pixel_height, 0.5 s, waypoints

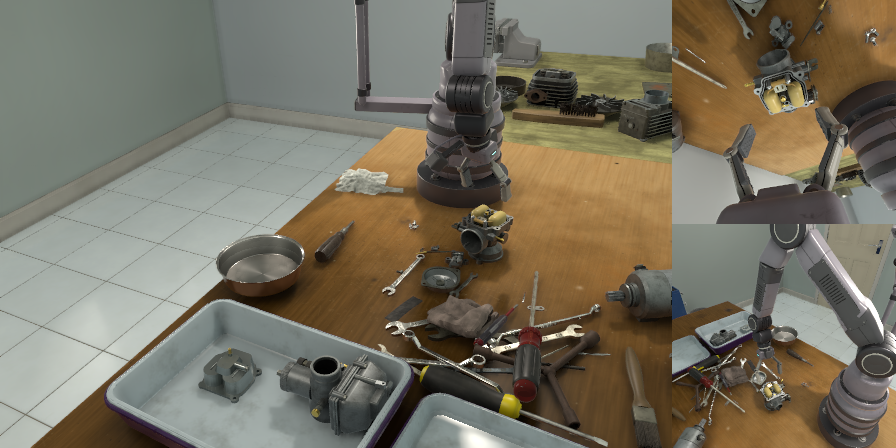R 241 481 942, 25 94 23, -67 0 74, 70. Camera 628, -2 50 87, 100 5 0

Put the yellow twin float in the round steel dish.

R487210093487497514500
